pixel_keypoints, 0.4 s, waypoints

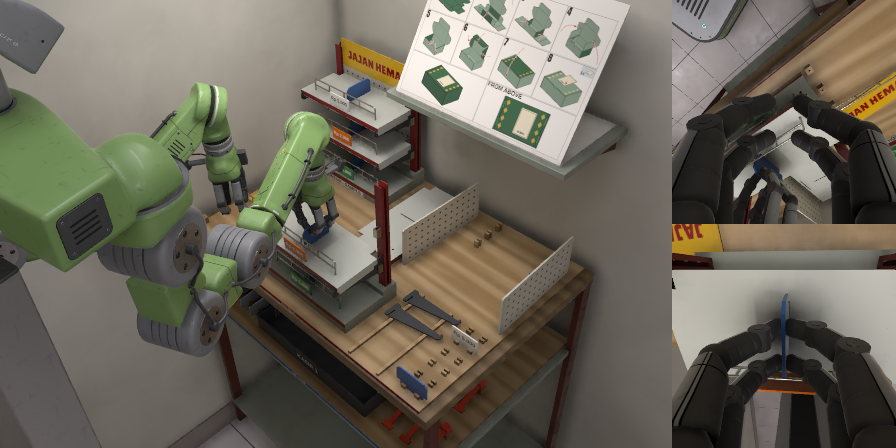R -44 0 1599, 5 70 71, 69 49 -53, 0, tips 19 -6 146, 18 7 145, -18 6 145, -18 -6 146. L -215 -45 1575, 12 72 69, -6 -68 73, 13, tips 19 14 146, 18 -15 147, -18 -15 146, -18 15 147. Base. Camera 2062, -6 -76 -64

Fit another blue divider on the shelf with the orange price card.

R476439500t500525485i500466477m500466477r500535476 L387402500400461499399474502t500500500i500500500m500500500r500500500 B500500500
